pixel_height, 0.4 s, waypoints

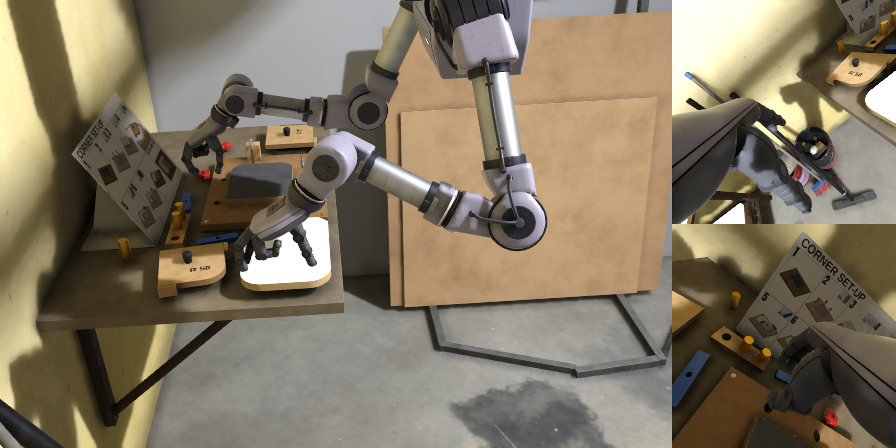R -366 755 1622, 1 100 0, -100 1 -4, 41, tips 15 18 125, 23 73 126, 5 74 125, -11 40 66, -27 38 60. L -134 669 1044, 0 100 0, 100 0 -4, 96, tips 15 12 123, 26 -105 124, 5 -106 125, -11 -40 66, -27 -38 60. Base. Camera 876, -2 50 87, 100 5 0

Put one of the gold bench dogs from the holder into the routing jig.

R177190078501500501498t500502500i500500500m500499500r500500501l500500501 L277260207500500500500t500500500m500500500r500500500l500500500
